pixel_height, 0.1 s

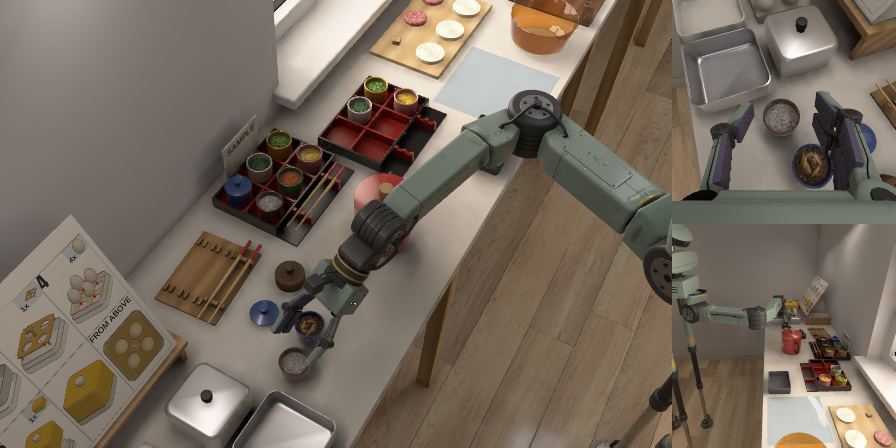R -58 1152 641, -54 72 -44, -64 0 77, 68. Base. Camera 1247, 0 79 61, 100 -1 0

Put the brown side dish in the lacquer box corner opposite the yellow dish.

R298345085500500500500 B500500500
